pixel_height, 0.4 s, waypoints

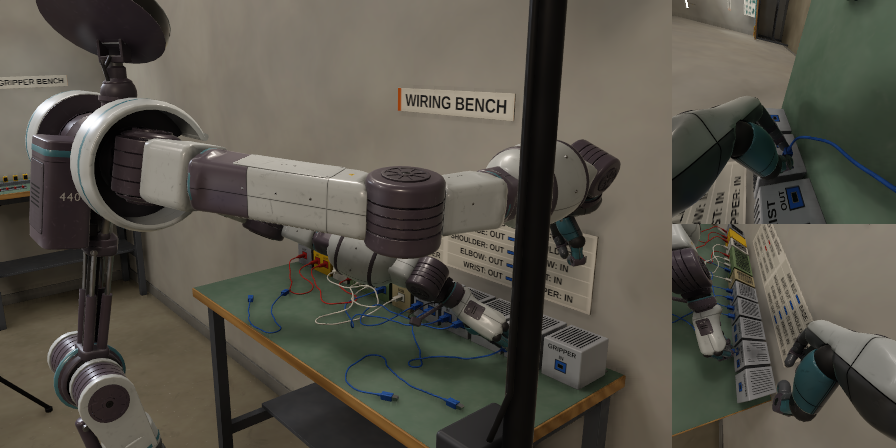R 488 434 1234, 20 98 -1, 4 0 100, 14, tips 24 34 133, 26 83 136, 9 55 93. L 392 684 1352, 58 70 41, -61 3 79, 1, tips 22 -43 153, 24 -74 155, 9 -56 79. Base. Camera 739, 0 27 96, 100 2 0

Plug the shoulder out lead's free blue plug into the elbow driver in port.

R570260304500499500499t500499500i499499500m500500500 L504343053500500500499t501485496i502514496m500500499 B500500500
